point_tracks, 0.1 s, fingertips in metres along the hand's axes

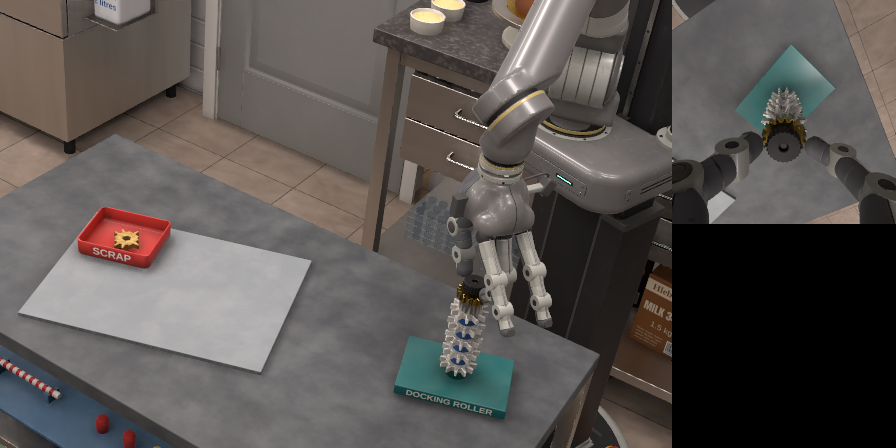R 203 76 1582, -10 81 57, 42 55 -72, 38, tips 0 -32 176, 30 124 157, 0 30 178, -30 124 157. Camera 1154, 10 -81 -57
0: (490.7, 207.1, 1.513)
1: (465.6, 263.8, 1.603)
2: (486.5, 287.6, 1.561)
3 thumb: (0.000, -0.032, 0.176)
4 index: (0.030, 0.124, 0.157)
5 middle: (0.000, 0.030, 0.178)
6 ring: (-0.030, 0.124, 0.157)

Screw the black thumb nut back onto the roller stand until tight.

0: (490.8, 206.9, 1.513)
1: (459.2, 266.4, 1.595)
2: (493.0, 284.6, 1.568)
3 thumb: (0.000, -0.031, 0.176)
5 middle: (0.000, 0.029, 0.178)
